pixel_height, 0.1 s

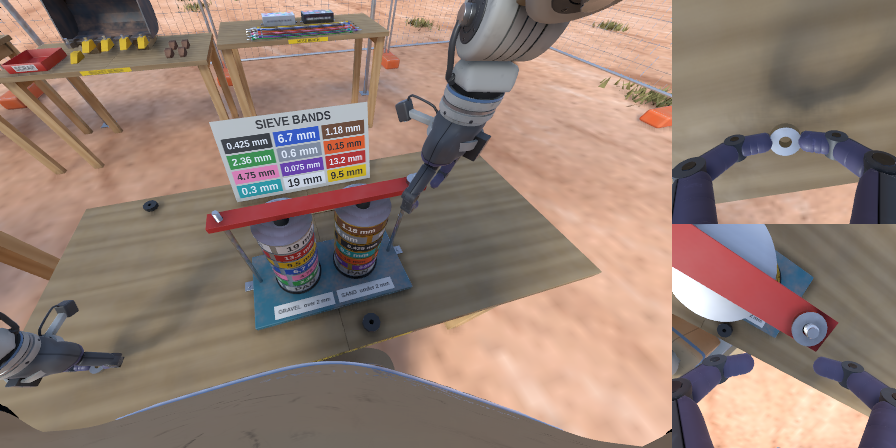R 152 283 271, -1 100 3, 71 -2 70, 50, tips 0 -34 132, 0 33 132. L -466 526 40, 0 100 0, 100 0 9, 21, tips 0 21 130, 0 -17 130. Base. Camera 549, 0 80 60, 100 0 0

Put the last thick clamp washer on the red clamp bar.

R417225230502499502501t500500500i500501500 L124341032500499500485t500497498i500505498 B500500500
